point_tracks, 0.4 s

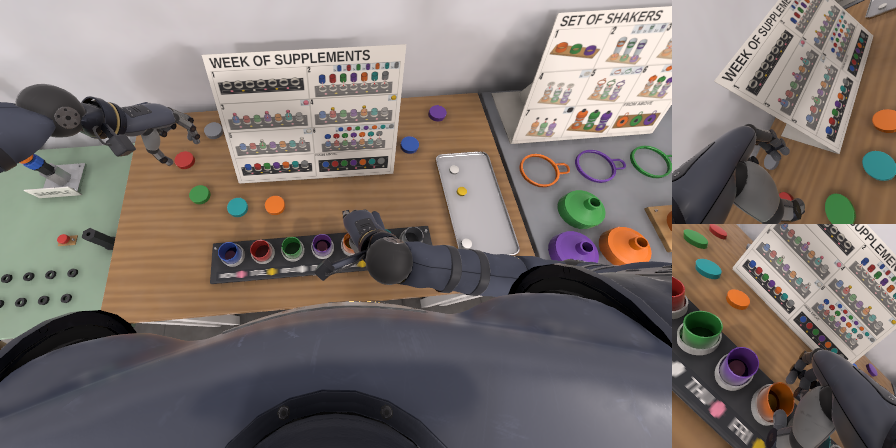R 40 38 657, 0 36 93, -27 -90 35, 22, tips 16 21 106, 17 73 108, 7 44 74, -10 41 65, -21 39 59. L -345 -167 625, 0 36 93, -57 77 -30, 58, tips 15 -10 124, 24 -83 126, 6 -83 125, -10 -40 66, -21 -39 60. Base. Head -6 69. Camera 674, 0 -36 -93
0: (355.8, 220.1, 0.545)
1: (354.9, 247.5, 0.650)
2: (349.7, 231.1, 0.664)
3: (0.016, 0.021, 0.106)
4: (0.017, 0.073, 0.108)
5: (0.007, 0.044, 0.074)
6: (-0.010, 0.041, 0.065)
7: (-0.021, 0.039, 0.059)
10: (145.4, 107.2, 0.513)
11: (166.3, 159.9, 0.613)
12: (192.0, 135.7, 0.636)
13: (0.015, -0.010, 0.124)
14: (0.024, -0.083, 0.126)
15: (0.006, -0.083, 0.125)
16: (-0.010, -0.040, 0.066)
17: (-0.021, -0.039, 0.060)
base: (0.000, 0.000, 0.000)
head: (-0.099, 1.200)

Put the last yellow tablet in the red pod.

0: (371.3, 207.9, 0.525)
1: (367.9, 238.2, 0.630)
2: (362.2, 221.5, 0.644)
3: (0.016, 0.022, 0.106)
6: (-0.010, 0.040, 0.066)
10: (145.3, 107.2, 0.513)
11: (166.2, 159.9, 0.613)
12: (191.9, 135.7, 0.637)
17: (-0.021, -0.040, 0.059)
head: (-0.098, 1.199)
